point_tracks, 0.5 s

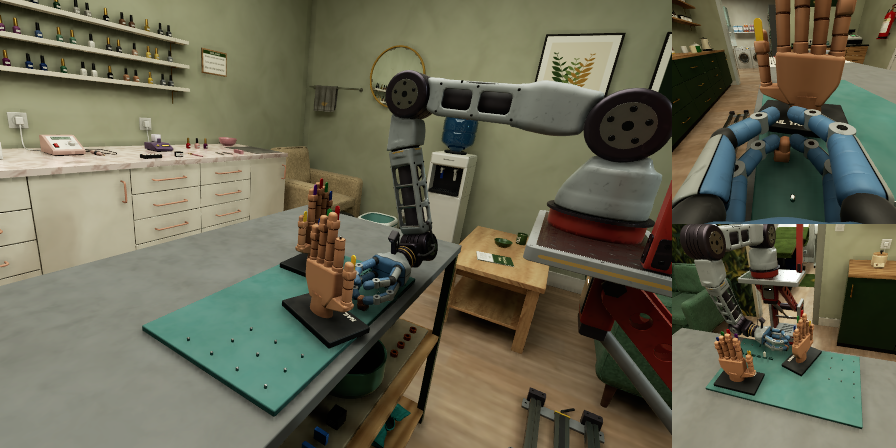R 58 140 763, -63 32 -70, -77 -25 58, 8, tips 18 -12 146, 18 12 147, -18 13 147, -18 -12 146. Camera 412, 9 -95 -30
0: (391.7, 265.8, 0.847)
1: (367.7, 291.1, 0.754)
2: (357.1, 286.4, 0.771)
3: (0.018, -0.012, 0.146)
4: (0.018, 0.012, 0.147)
5: (-0.018, 0.013, 0.147)
6: (-0.018, -0.012, 0.146)

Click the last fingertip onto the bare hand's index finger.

0: (395.2, 265.5, 0.852)
1: (372.3, 290.9, 0.760)
2: (360.8, 286.0, 0.777)
3: (0.018, -0.014, 0.146)
4: (0.018, 0.014, 0.147)
5: (-0.018, 0.006, 0.143)
6: (-0.018, -0.006, 0.143)
